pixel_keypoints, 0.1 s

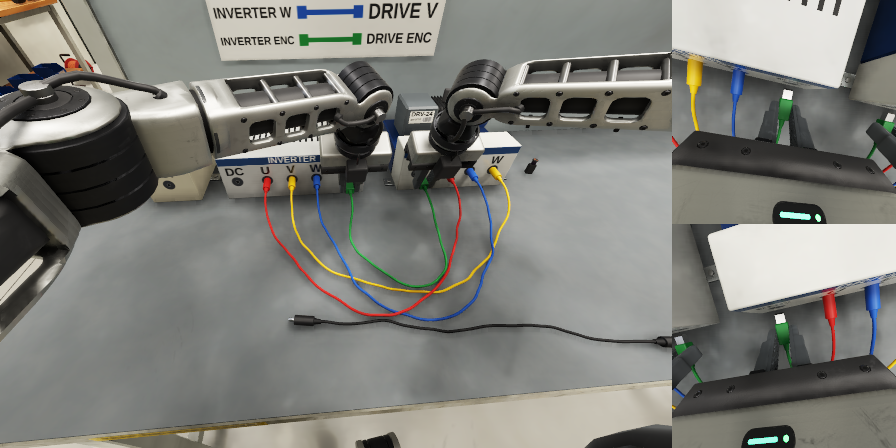R 174 -85 546, -3 40 92, 100 -6 6, 16. L 27 -76 538, -3 41 91, 100 -6 6, 16. Base. Head -11 46. Camera 387, 0 -70 -72

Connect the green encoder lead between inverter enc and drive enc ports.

R608374506579435506589434504 L519378506519439504508439506 B500500500
